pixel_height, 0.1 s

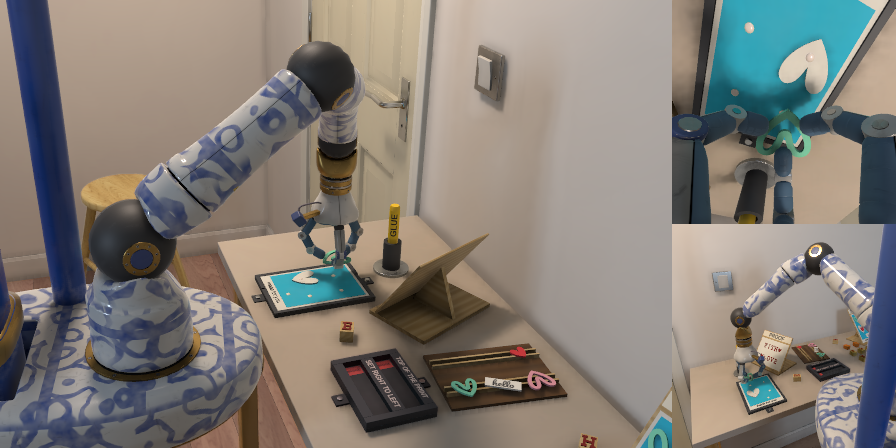R 13 725 1315, -1 100 -1, -21 1 98, 32, tips 0 -24 132, 21 12 132, -21 11 133. Camera 770, 1 44 90, 100 -3 0

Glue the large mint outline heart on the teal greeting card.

R332270021501500500485t500502499i496499498m504499498
